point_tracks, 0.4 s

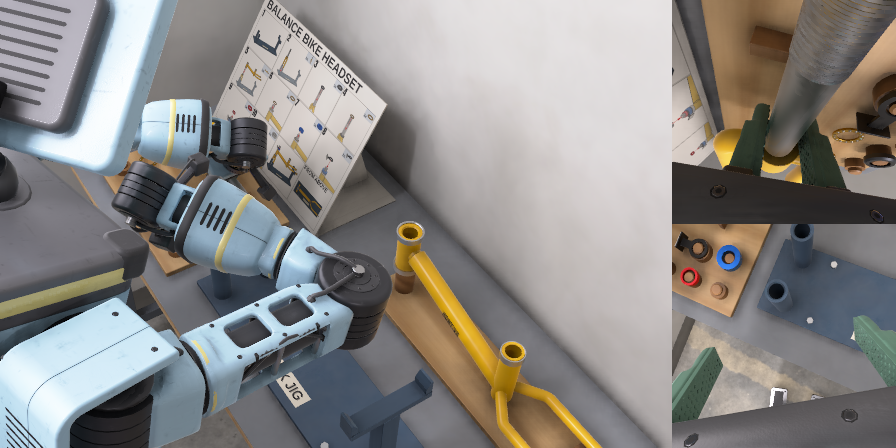R -221 20 1397, 16 29 94, 93 29 -24, 110. L -216 -93 1757, -30 24 93, -85 38 -37, 25. Base. Camera 1276, 2 -69 -73
0: (166.5, 213.1, 1.284)
1: (155.8, 224.0, 1.413)
2: (230.0, 248.6, 1.381)
10: (236.5, 156.8, 1.646)
11: (214.1, 179.6, 1.748)
12: (234.7, 171.3, 1.765)
base: (0.000, 0.000, 0.000)

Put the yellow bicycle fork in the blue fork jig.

0: (166.1, 213.4, 1.283)
1: (155.5, 224.2, 1.413)
2: (229.7, 248.8, 1.381)
10: (231.4, 121.4, 1.568)
11: (218.9, 153.5, 1.673)
12: (228.5, 149.6, 1.680)
